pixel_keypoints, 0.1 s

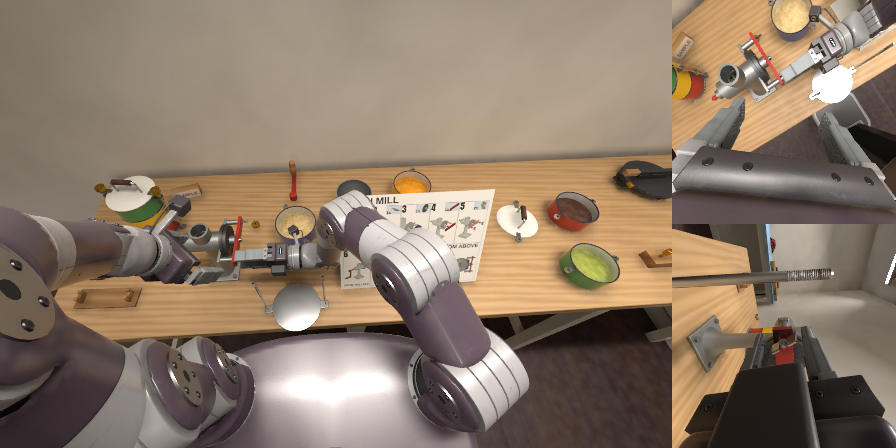R -245 94 773, -100 5 -3, 0 -45 -89, 44. L -276 66 585, 10 16 98, 76 62 -18, 94. Base. Head -3 56. Camera 862, 0 -56 -83

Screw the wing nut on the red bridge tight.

R452549501410552505403553497 L320543500 B500500500
